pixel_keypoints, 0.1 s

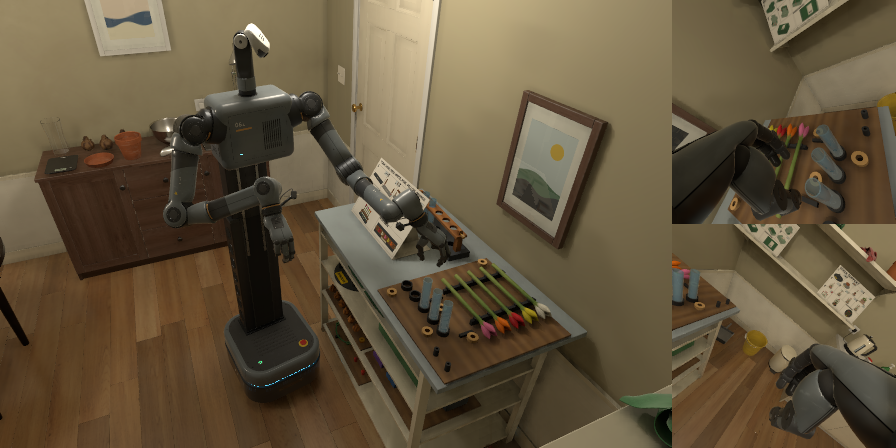R -164 97 1444, -1 82 57, 41 53 -75, 25, tips 17 26 123, 25 67 125, 6 68 125, -13 40 67. L 323 120 1510, 1 83 56, -92 -22 33, 42, tips 17 -18 123, 26 -76 125, 6 -77 125, -13 -40 67. Base. Camera 1186, 0 -83 -56

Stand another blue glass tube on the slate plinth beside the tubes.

R447498500t500500500i500500500m500501500r500500499 L595523514584562512599567514t500500500i500500500r500500500 B500500500
